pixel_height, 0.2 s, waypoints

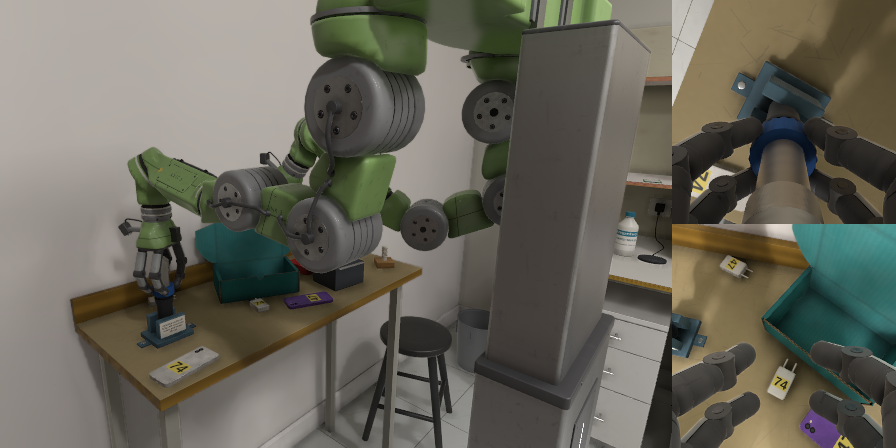R -174 249 1006, -52 82 26, 45 0 89, 34, tips 18 -25 147, 18 25 146, -18 25 146, -18 -25 146. L -373 369 861, 0 100 0, 23 0 97, 25, tips 20 20 146, 18 -22 147, -18 -21 146, -18 20 146. Base. Camera 492, 0 25 97, 100 -2 0

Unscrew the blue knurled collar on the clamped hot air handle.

R263217242500500500501i500500500m500500500r500500500 L162284123500504500507t500505500i500496500m500495500r500506500 B500500500
